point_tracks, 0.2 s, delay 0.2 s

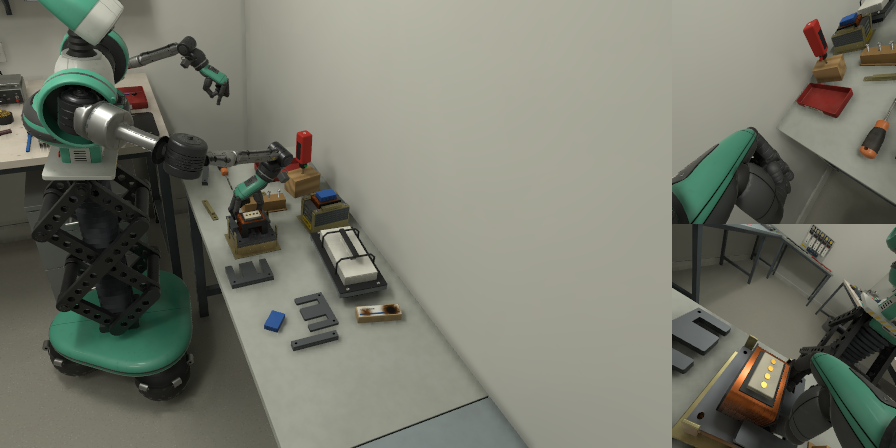R -270 -19 1573, -6 85 52, -93 14 -35, 35, tips 15 22 124, 23 71 125, 6 72 125, -10 43 56, -22 41 51. L -443 -461 1927, -8 80 60, -100 -8 -2, 0, tips 21 -44 81, 18 -47 124, 6 -44 75, -10 -40 66, -22 -39 59. Base. Camera 1005, 8 -80 -59
0: (246.1, 182.0, 1.511)
1: (255.9, 215.6, 1.583)
2: (238.3, 218.1, 1.564)
3: (0.015, 0.022, 0.124)
4: (0.023, 0.071, 0.125)
5: (0.006, 0.072, 0.125)
6: (-0.010, 0.043, 0.056)
7: (-0.022, 0.041, 0.051)
10: (215.6, 69.7, 1.855)
11: (214.8, 100.6, 1.927)
12: (220.1, 101.1, 1.927)
13: (0.021, -0.044, 0.081)
14: (0.018, -0.047, 0.124)
15: (0.006, -0.044, 0.075)
16: (-0.010, -0.040, 0.066)
17: (-0.022, -0.039, 0.059)
base: (0.000, 0.000, 0.000)

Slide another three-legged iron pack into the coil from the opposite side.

0: (245.9, 182.7, 1.512)
1: (256.2, 216.2, 1.584)
2: (237.5, 218.8, 1.564)
3: (0.015, 0.021, 0.124)
4: (0.023, 0.074, 0.125)
5: (0.006, 0.074, 0.125)
7: (-0.022, 0.042, 0.051)
10: (215.5, 69.7, 1.855)
11: (214.8, 100.6, 1.927)
12: (220.1, 101.0, 1.927)
14: (0.018, -0.048, 0.125)
15: (0.006, -0.044, 0.074)
